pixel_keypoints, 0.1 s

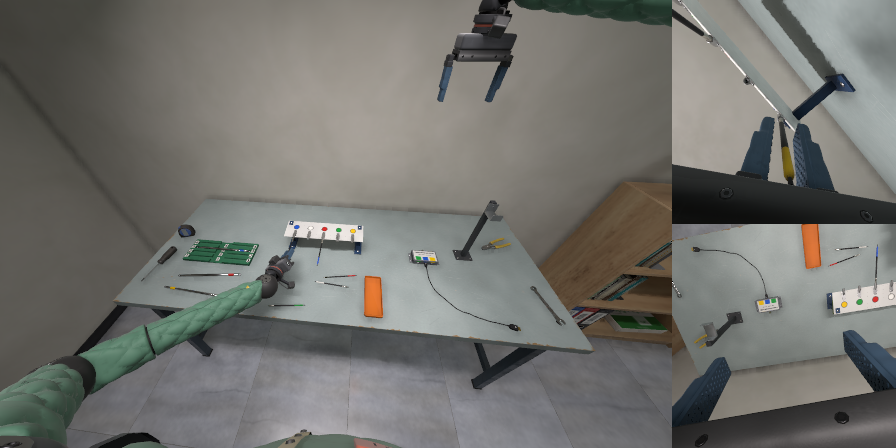R 328 -324 567, 0 74 67, -100 -3 3, 110. L -209 127 1001, 24 -49 83, -80 39 46, 20. Camera 880, 0 -74 -67

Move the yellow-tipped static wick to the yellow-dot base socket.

R648217503 L439562493450543500457541504
